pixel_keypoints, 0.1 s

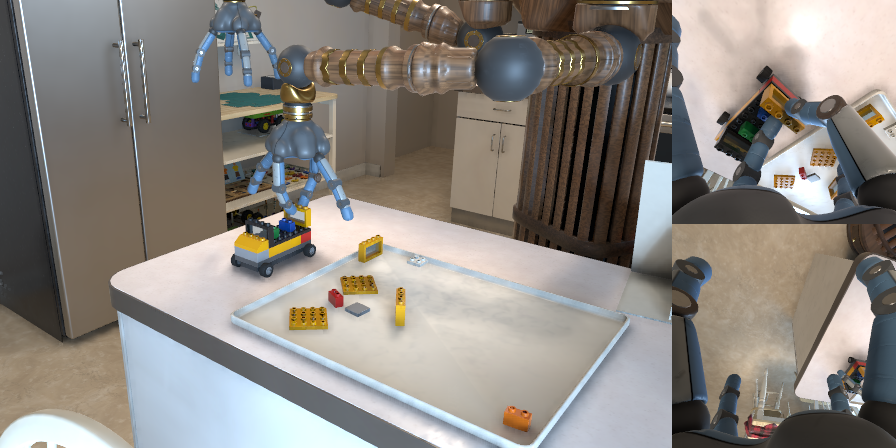R -257 -391 1649, -1 94 35, 37 33 -87, 195, tips 0 -110 179, 109 0 179, 0 109 179, -109 0 179. L -81 -42 1321, -2 94 34, 62 -25 74, 12, tips 0 15 179, 132 0 168, 0 -16 180, -132 0 168. Base. Camera 1439, 1 -94 -35

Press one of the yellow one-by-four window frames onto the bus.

R399205500r500500500 L461387500464469497458472504t500496498i500500500m500506497r500500500 B500500500
